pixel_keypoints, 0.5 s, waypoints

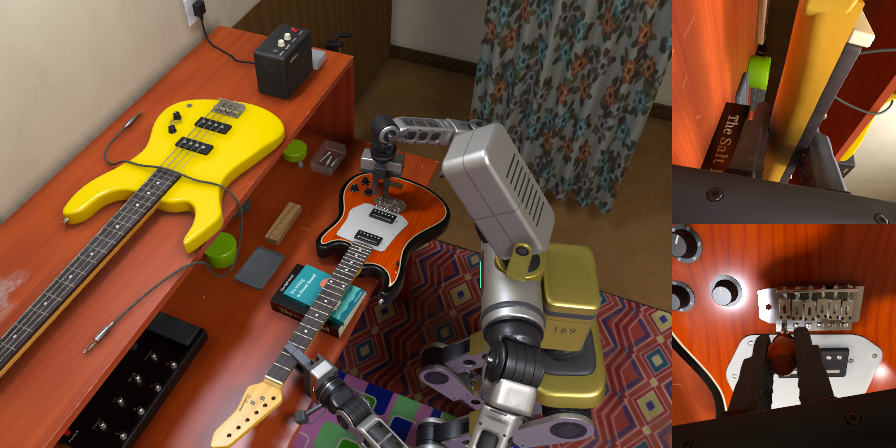R 125 -93 1809, 0 72 70, 97 18 -19, 17. L -104 294 1486, -68 -51 52, 1 -72 -70, 22. Base. Camera 1368, -3 -68 -73

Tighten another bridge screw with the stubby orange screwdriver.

R544399499539453493545445506 L489742502454688507454695497 B500500500
